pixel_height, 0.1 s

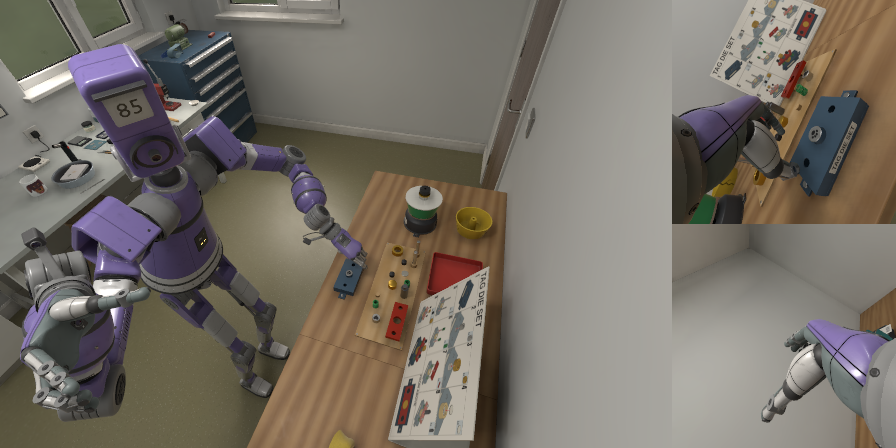R -277 343 170, 98 -16 -14, -15 -8 -99, 96, tips 15 -12 123, 21 106 124, 4 106 125, -13 107 122. L 13 958 727, 39 92 10, -63 18 75, 34, tips 15 -13 124, 15 -81 125, 6 -43 74, -10 -40 66. Base. Camera 1009, -5 72 69, 100 7 0

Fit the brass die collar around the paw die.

R108337667 L361259052487489505501t500500500i500500500m500500500r500500500 B500500500
